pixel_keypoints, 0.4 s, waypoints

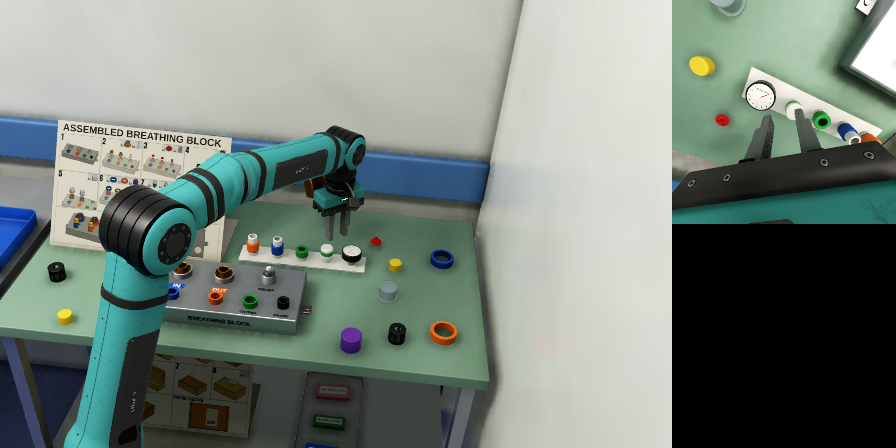R 1 19 1638, -6 82 57, -84 27 -48, 30. Base. Camera 1845, 5 -82 -57

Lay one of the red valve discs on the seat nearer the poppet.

R541442555543498554529508552 B500500500
